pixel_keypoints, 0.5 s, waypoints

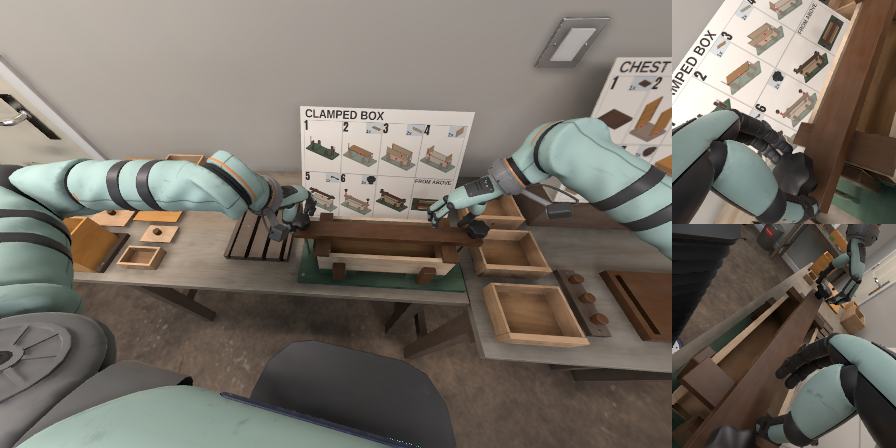R 238 -2 469, 3 58 81, -100 -4 6, 39, tips 11 16 104, 18 68 105, 3 68 105. L -75 -9 483, 3 58 81, -56 68 -47, 44, tips 13 -11 105, 18 -68 105, 3 -68 105. Base. Head 12 48. Camera 550, -2 -58 -81

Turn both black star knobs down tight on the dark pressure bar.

R665429508648493507617492507t501496500i500500500m500501500 L454431497455508498473478498t500500500i500500500m500500500 B500500500
